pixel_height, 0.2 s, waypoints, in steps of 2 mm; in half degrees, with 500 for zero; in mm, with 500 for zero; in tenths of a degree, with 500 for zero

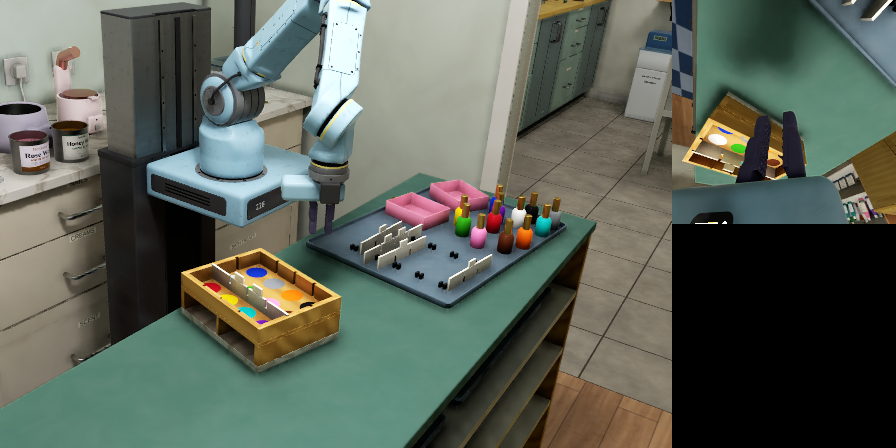R 19 525 1157, 0 100 -1, 99 0 11, 15. Base. Camera 1524, 3 41 91, 100 -7 0

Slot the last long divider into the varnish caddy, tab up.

R340220498500518500500
